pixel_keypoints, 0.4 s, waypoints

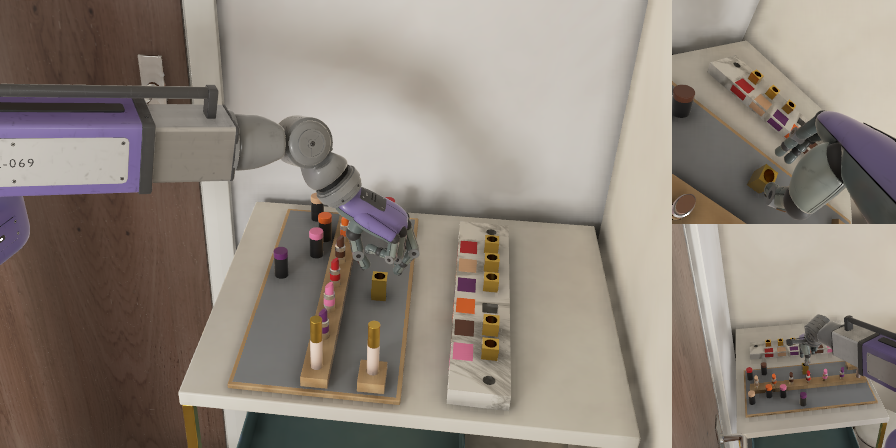R 68 56 1234, 0 83 55, 99 6 -10, 33, tips 15 23 122, 23 71 123, 6 71 123, -8 31 78, -18 32 69. Base. Camera 1619, 0 -83 -55

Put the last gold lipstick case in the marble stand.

R547459504528560503561564504t500504500i500494500m500496500r500500500l500500502 B500500500
